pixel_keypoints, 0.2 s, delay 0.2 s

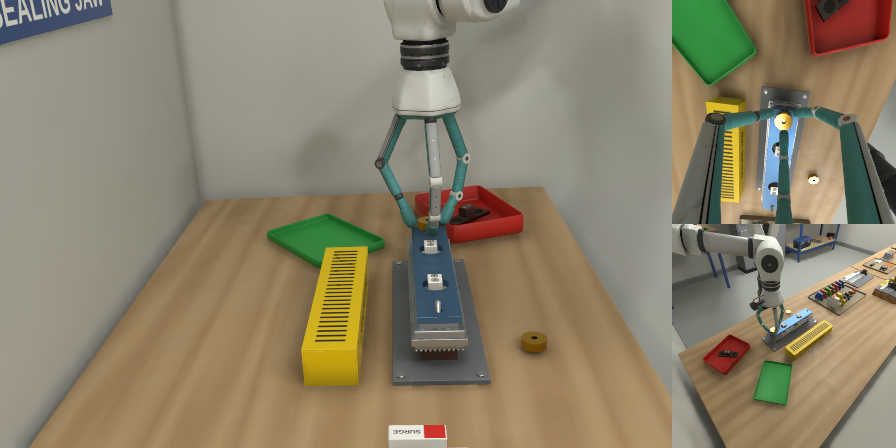R 123 -4 954, 7 93 36, 89 11 -45, 34, tips 0 -24 200, 21 12 200, -20 12 199. Base. Camera 429, -7 -93 -36

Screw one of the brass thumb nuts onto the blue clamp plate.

R588362500577498478603488523t500507500i494496500m504498500 B500500500
